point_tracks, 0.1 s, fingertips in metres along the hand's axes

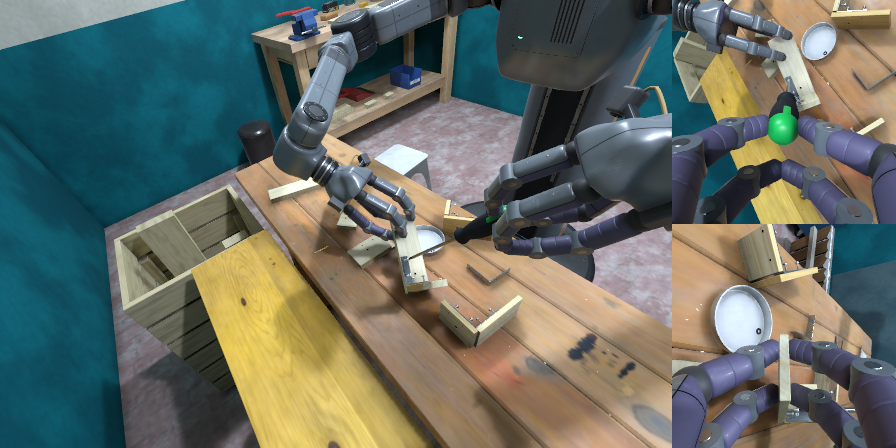R 137 2 644, 82 56 10, 33 -33 -89, 1, tips 22 -10 175, 22 10 175, -22 9 175, -22 -12 175. L 216 5 378, -37 38 85, 91 34 24, 19, tips 22 18 175, 22 -20 175, -22 -8 175, -22 4 175. Camera 1304, -17 -71 -68
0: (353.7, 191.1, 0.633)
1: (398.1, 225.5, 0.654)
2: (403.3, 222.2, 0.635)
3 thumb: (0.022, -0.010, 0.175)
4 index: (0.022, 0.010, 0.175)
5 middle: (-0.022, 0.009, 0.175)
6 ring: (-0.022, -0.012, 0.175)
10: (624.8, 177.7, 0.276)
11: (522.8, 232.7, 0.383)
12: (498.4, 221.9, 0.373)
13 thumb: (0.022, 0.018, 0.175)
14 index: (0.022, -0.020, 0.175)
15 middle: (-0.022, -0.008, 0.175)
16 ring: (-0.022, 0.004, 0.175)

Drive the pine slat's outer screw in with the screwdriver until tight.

0: (354.0, 190.9, 0.632)
1: (398.7, 225.2, 0.651)
2: (403.7, 222.0, 0.634)
3 thumb: (0.022, 0.013, 0.163)
4 index: (0.023, -0.028, 0.150)
5 middle: (-0.021, -0.022, 0.157)
6 ring: (-0.021, 0.027, 0.151)
10: (611.8, 182.0, 0.284)
11: (509.7, 233.0, 0.388)
12: (495.0, 223.0, 0.384)
13 thumb: (0.022, -0.006, 0.163)
14 index: (0.023, 0.016, 0.157)
15 middle: (-0.022, 0.027, 0.153)
16 ring: (-0.022, -0.031, 0.152)
